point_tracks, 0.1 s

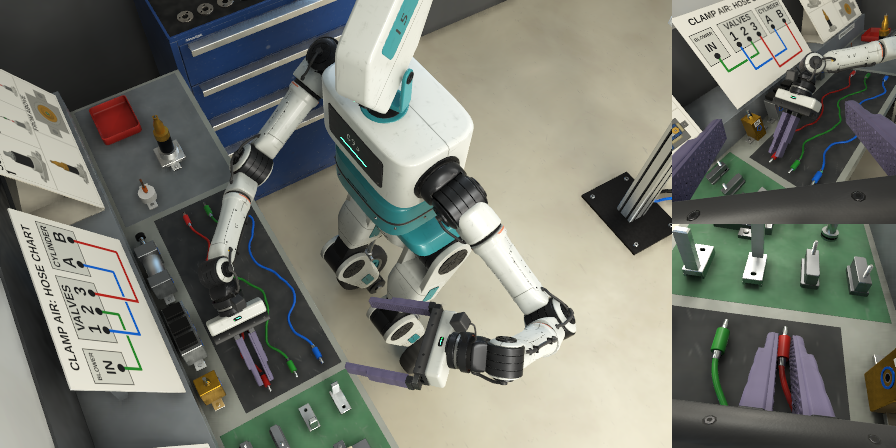R -161 340 1486, 38 91 16, -88 41 -22, 12. L 54 205 1238, -89 -8 45, 34 -79 52, 128. Base. Camera 1463, -2 -51 -86
0: (240.9, 328.2, 1.466)
1: (269.2, 372.6, 1.490)
2: (256.1, 379.2, 1.482)
10: (425.7, 344.4, 1.183)
11: (376.3, 300.1, 1.276)
12: (351.2, 369.7, 1.199)
base: (0.000, 0.000, 0.000)

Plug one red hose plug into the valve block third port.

0: (240.8, 327.1, 1.465)
1: (266.2, 373.2, 1.486)
2: (258.0, 377.2, 1.482)
